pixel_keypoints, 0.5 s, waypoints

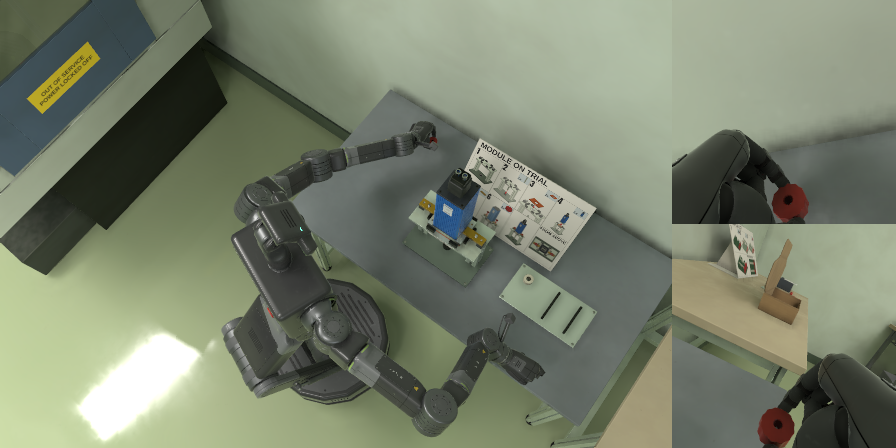R 600 439 1824, 50 34 79, 67 42 -61, 18, tips 15 22 125, 15 65 126, 6 45 63, -10 43 56, -22 42 51. L 355 -308 2223, 44 29 85, -30 94 -17, 15, tips 15 -24 124, 15 -66 125, 6 -44 64, -10 -41 57, -22 -41 51. Base. Camera 2026, -10 -37 -92

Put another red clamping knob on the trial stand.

R682671480683676483691678490t501510498i502491497m500500500r500500500l500500500 L580363450591390452594382450t502483495i502516495m500499499r500498499l500499499 B500500500
